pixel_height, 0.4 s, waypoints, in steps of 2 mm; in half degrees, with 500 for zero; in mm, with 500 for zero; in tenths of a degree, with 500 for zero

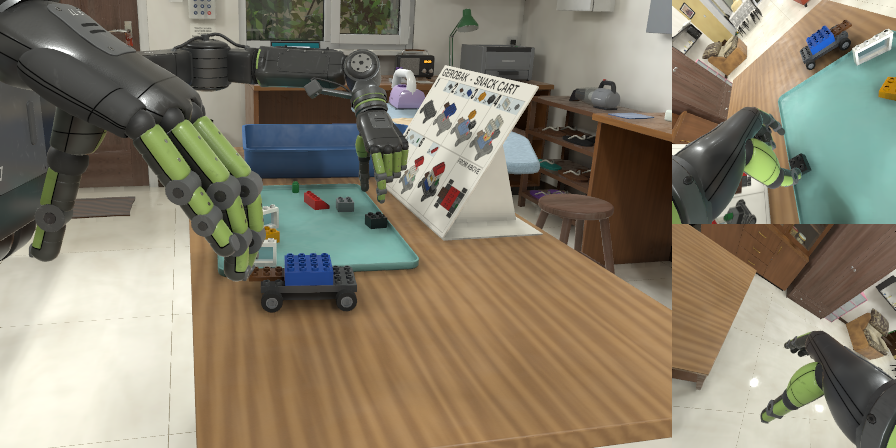R -110 134 366, 1 100 0, 100 -1 -4, 96, tips 15 -12 123, 21 106 124, 4 106 125, -13 107 122, -28 104 102. L 72 303 1134, 0 100 -1, -33 1 94, 40, tips 15 -9 124, 15 -85 126, 6 -44 75, -10 -40 66, -21 -39 60. Base. Camera 1180, 1 31 95, 100 -2 0

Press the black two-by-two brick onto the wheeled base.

R143244523t500500500 L376193432500499500499t500500500i500500500m500500500r499500500l500500500 B500500500
